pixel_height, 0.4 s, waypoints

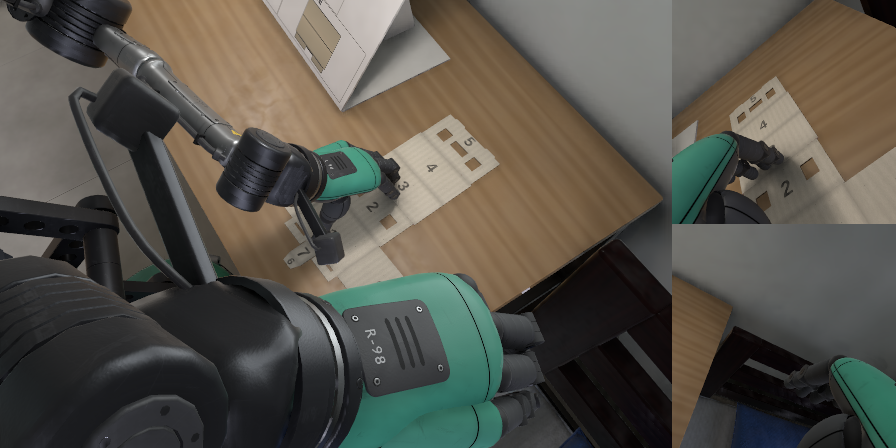R 27 329 62, 0 100 0, 96 0 28, 96, tips 15 -12 123, 21 106 124, 4 106 125, -13 107 122, -28 104 102. L 7 645 314, 2 100 1, -83 2 -56, 96, tips 15 13 123, 21 -106 124, 4 -110 125, -13 -107 122, -28 -104 102. Base. Camera 659, -3 91 42, 100 3 0

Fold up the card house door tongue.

R398359330 L338218009499509502494t499500500m500512501 B500500500
